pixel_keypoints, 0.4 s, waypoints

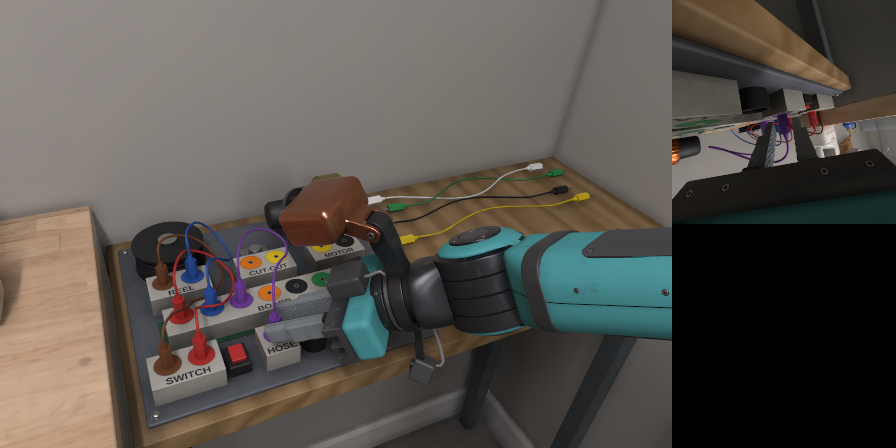R -58 106 568, -89 24 39, -21 55 -81, 24. Camera 461, 5 -82 -57

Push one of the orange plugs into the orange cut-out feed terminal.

R597540384522603447507642446
